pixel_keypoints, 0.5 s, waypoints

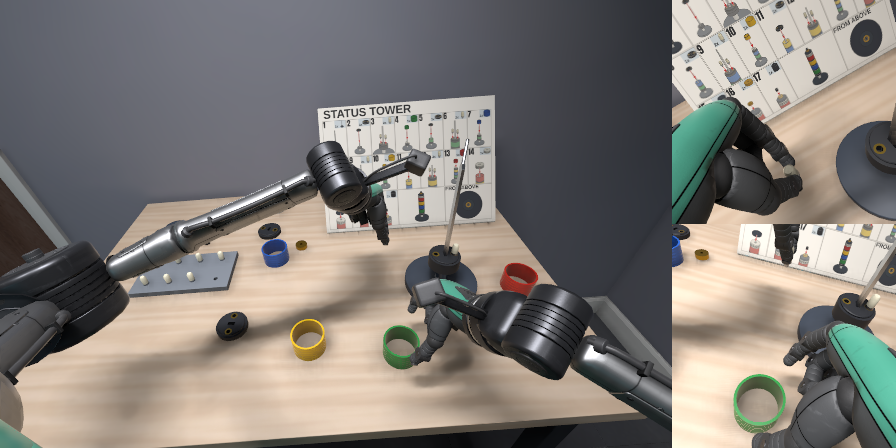R 121 162 482, -34 71 62, 14 -61 78, 49, tips 15 3 125, 16 90 125, 7 44 74, -10 40 66, -21 39 59. L 88 18 577, 35 75 56, -8 62 -78, 1, tips 15 -35 125, 16 -57 126, 6 -45 65, -10 -42 58, -22 -41 52. Base. Head 22 28. Camera 1263, -7 -79 -61

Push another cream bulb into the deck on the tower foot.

R624588500579690496577627503t500499500i500500500m500499500r500500500l499500500 L579437485594523491592515484t501492498i502510497m500500500r500501500l500500500 E500500
